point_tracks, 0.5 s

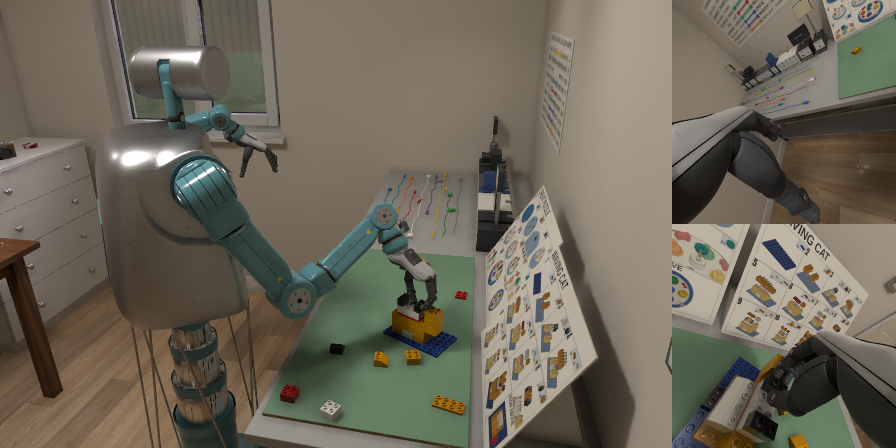R 203 187 1240, 7 91 40, 68 25 -69, 17, tips 14 30 124, 24 61 126, 6 63 125. L -265 -180 1758, 3 92 39, -90 19 -38, 96, tips 15 12 123, 21 -106 124, 4 -106 125. Base. Camera 781, -3 -92 -39
0: (418.8, 256.2, 1.192)
1: (412.9, 297.6, 1.253)
2: (425.2, 303.1, 1.227)
3: (0.014, 0.030, 0.124)
4: (0.024, 0.061, 0.126)
5: (0.006, 0.063, 0.125)
10: (254.3, 135.9, 1.712)
11: (241.2, 173.2, 1.736)
12: (273.7, 167.9, 1.780)
13: (0.015, 0.012, 0.123)
14: (0.021, -0.106, 0.124)
15: (0.004, -0.106, 0.125)
base: (0.000, 0.000, 0.000)

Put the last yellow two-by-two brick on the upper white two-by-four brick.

0: (427.3, 248.5, 1.174)
1: (419.3, 290.5, 1.236)
2: (435.0, 296.6, 1.207)
3: (0.015, 0.026, 0.124)
4: (0.023, 0.068, 0.125)
5: (0.006, 0.068, 0.125)
10: (254.3, 136.0, 1.712)
11: (241.2, 173.2, 1.736)
12: (273.7, 168.0, 1.780)
